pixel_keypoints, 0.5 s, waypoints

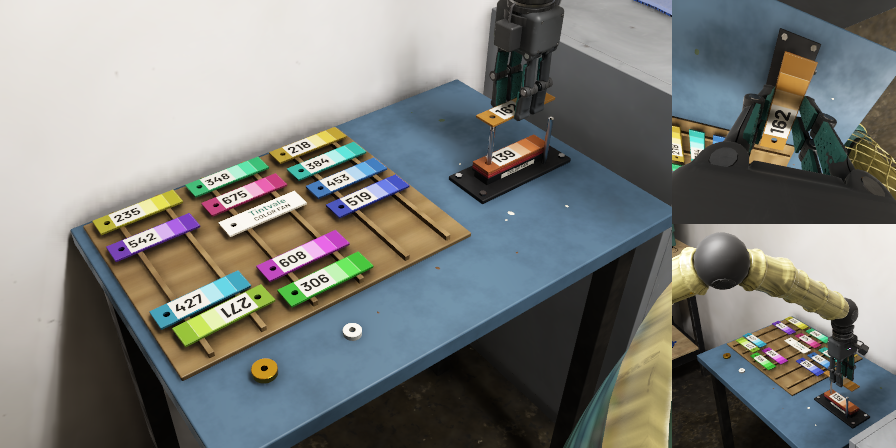R 271 -188 1131, 3 77 63, 57 50 -65, 35. Base. Camera 1500, -3 -77 -64

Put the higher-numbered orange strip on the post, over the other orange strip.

R689223515668322512691342516 B500500500
